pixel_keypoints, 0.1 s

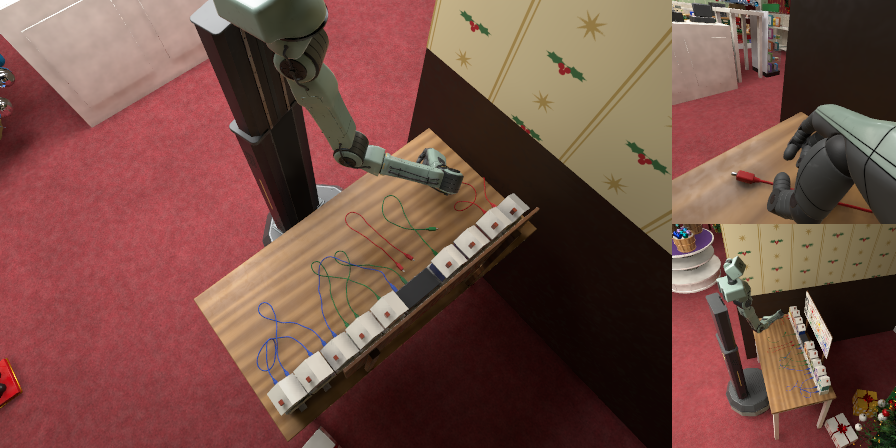R 307 -216 1630, -42 17 89, 36 -87 34, 10, tips 22 36 129, 23 77 131, 8 53 90, -13 49 79. Base. Camera 1485, -4 -38 -92

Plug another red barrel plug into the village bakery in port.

R594401507573422505576409507t500500500i500499500m500500500r500500500 B500500500
